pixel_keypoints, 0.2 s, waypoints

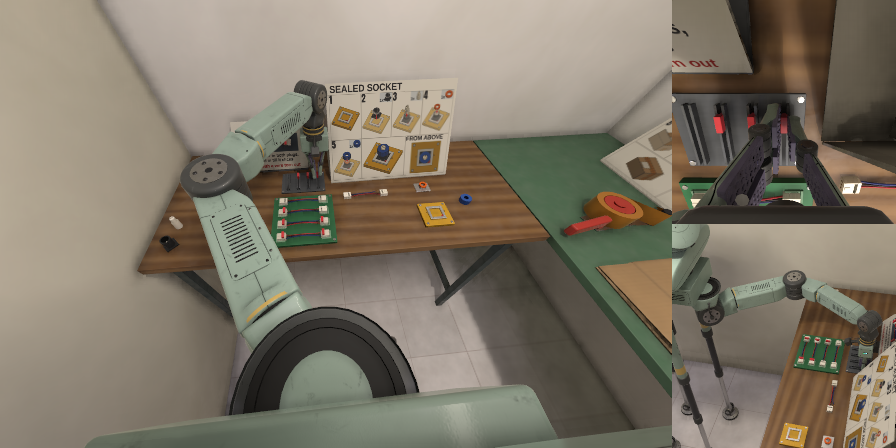R -67 -187 788, 0 61 79, 100 -8 6, 6. Base. Camera 1325, 0 -61 -79

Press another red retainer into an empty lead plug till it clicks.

R477366481477414484482414483 B500500500
